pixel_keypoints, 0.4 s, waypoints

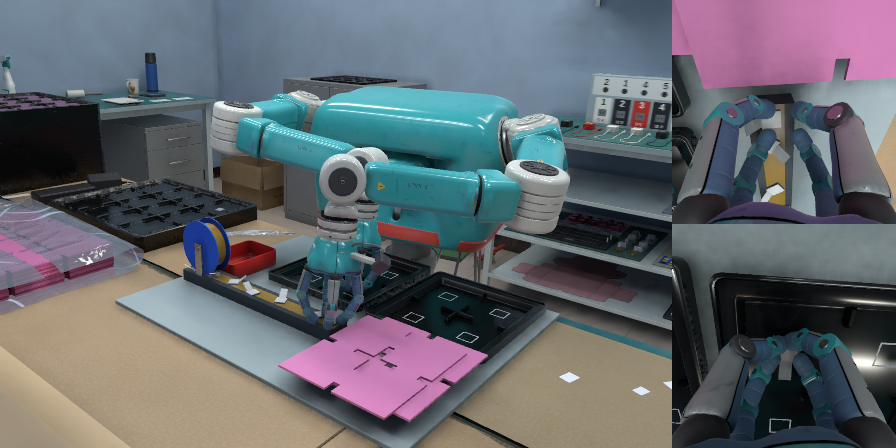R 29 111 1087, -10 98 20, -16 -21 96, 13, tips 0 -5 121, 9 0 122, 0 21 124, -14 0 122. L -13 141 932, -10 97 21, 8 22 -97, 23, tips 0 18 124, 19 0 124, 0 -19 124, -19 0 124. Base. Camera 1219, 2 -95 -31

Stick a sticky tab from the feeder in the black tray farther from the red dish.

R522500503516600509514595497t500497500i502500500m500494498r501500500 L499525500491643509490633491t500489499i492500500m500508499r509500499 B500500500
